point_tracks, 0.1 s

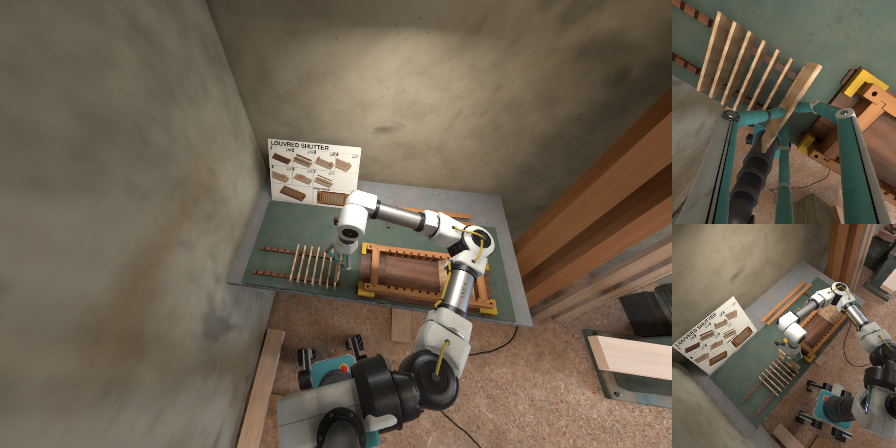R 12 140 927, -12 49 86, 98 17 3, 17, tips 0 -4 198, 17 11 200, -17 11 200. Base. Camera 998, 0 -50 -86
0: (342.7, 246.5, 0.823)
1: (333.4, 258.3, 0.926)
2: (342.9, 259.9, 0.927)
3: (0.000, -0.004, 0.198)
4: (0.017, 0.011, 0.200)
5: (-0.017, 0.011, 0.200)
base: (0.000, 0.000, 0.000)

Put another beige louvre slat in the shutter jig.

0: (370.2, 249.2, 0.819)
1: (357.6, 260.9, 0.920)
2: (363.2, 262.1, 0.923)
3: (0.000, 0.007, 0.195)
4: (0.016, 0.004, 0.199)
5: (-0.016, 0.003, 0.198)
